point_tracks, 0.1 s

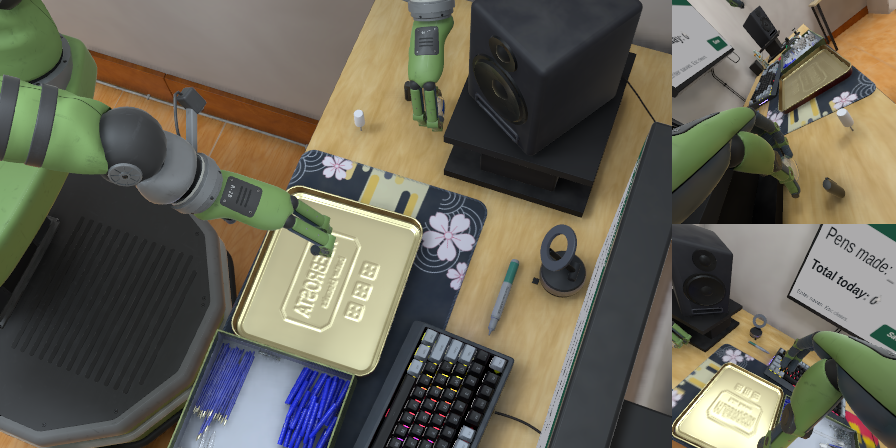R -74 6 1133, 12 30 95, 94 27 -20, 98, tips 15 -16 144, 23 97 144, 6 97 144. L 150 -182 1442, 24 50 84, 13 -87 48, 34, tips 15 -17 147, 23 -65 144, 6 -66 144. Camera 1309, -11 -39 -91
0: (253.0, 194.9, 1.019)
1: (227.6, 214.7, 1.145)
2: (319.5, 241.3, 1.121)
3: (0.015, -0.016, 0.144)
4: (0.023, 0.097, 0.144)
5: (0.006, 0.097, 0.144)
10: (420.7, 52.5, 1.341)
11: (434.7, 89.1, 1.455)
12: (431.9, 117.8, 1.429)
13: (0.015, -0.017, 0.147)
14: (0.023, -0.065, 0.144)
15: (0.006, -0.066, 0.144)

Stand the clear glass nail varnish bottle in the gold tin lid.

0: (271.1, 228.7, 1.033)
1: (252.4, 235.7, 1.159)
2: (330.5, 252.0, 1.142)
3: (0.015, -0.008, 0.144)
4: (0.023, 0.085, 0.144)
5: (0.006, 0.085, 0.144)
10: (411.8, 36.6, 1.304)
11: (425.9, 83.2, 1.411)
12: (424.2, 103.3, 1.391)
13: (0.016, -0.028, 0.148)
14: (0.022, -0.058, 0.141)
15: (0.006, -0.061, 0.142)
